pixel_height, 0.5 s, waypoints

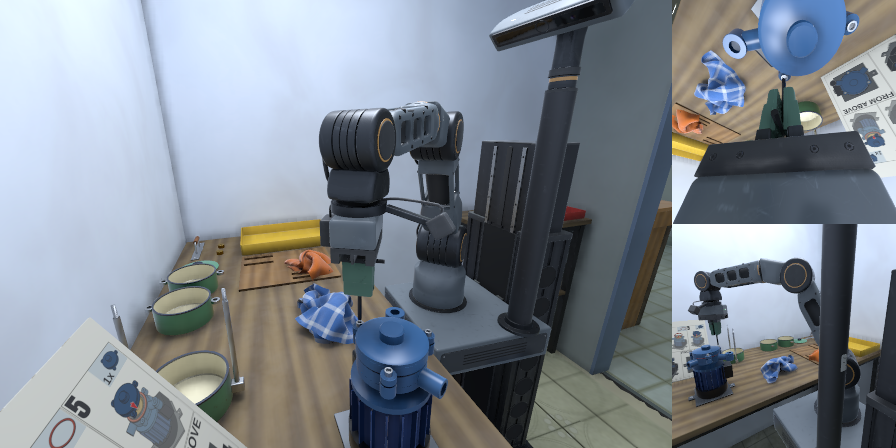R 26 201 366, 0 100 1, -23 1 -97, 5. Base. Camera 445, -1 30 95, 100 2 0

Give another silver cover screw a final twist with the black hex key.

R358282244500459500497 B500500500
